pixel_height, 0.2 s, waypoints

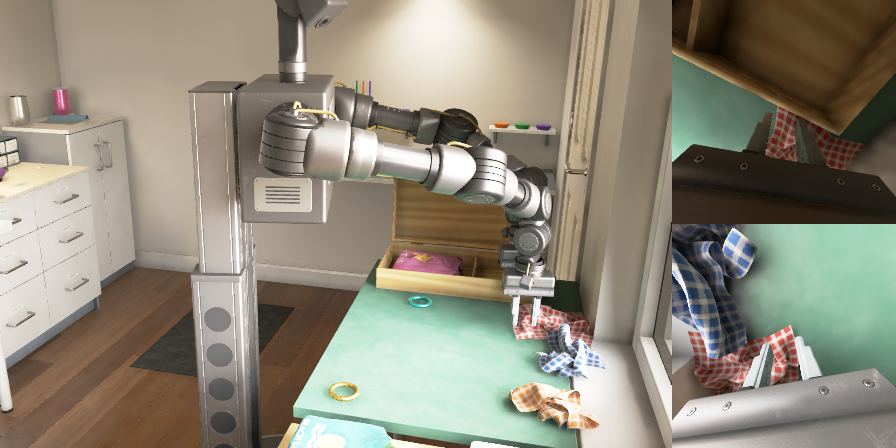R 446 696 1432, 1 100 3, -99 0 11, 32. L 475 695 1598, 0 100 0, 100 0 0, 32. Base. Camera 742, 0 31 95, 100 -1 0

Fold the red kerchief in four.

R522321040500500500494 L517292041500500500496 B500500500
